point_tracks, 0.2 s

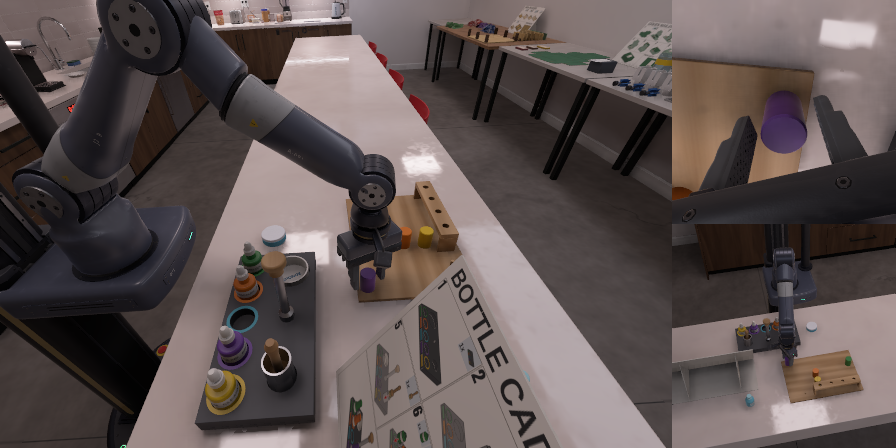R 64 108 606, 4 78 63, -91 29 -31, 49. Base. Camera 508, -4 -77 -63
0: (368.9, 231.6, 0.530)
1: (381.5, 270.8, 0.616)
2: (351.6, 282.6, 0.595)
base: (0.000, 0.000, 0.000)

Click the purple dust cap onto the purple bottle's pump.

0: (369.1, 231.8, 0.530)
1: (373.0, 274.3, 0.610)
2: (360.4, 279.3, 0.601)
